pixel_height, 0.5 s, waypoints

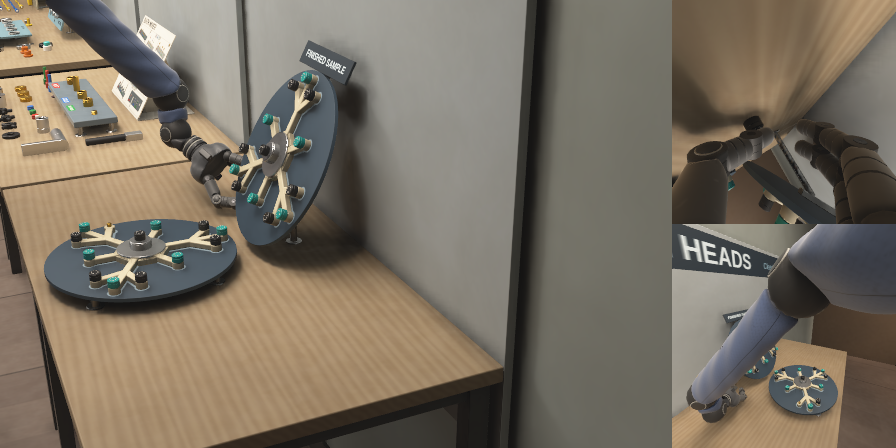R -218 777 2034, 71 43 -55, 69 -58 44, 27, tips 0 -24 176, 15 25 178, -15 26 178. Base. Camera 822, -1 39 92, 100 2 0

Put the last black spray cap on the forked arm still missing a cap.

R226193043501500500518t500482504i500500500m500500500 B500500500
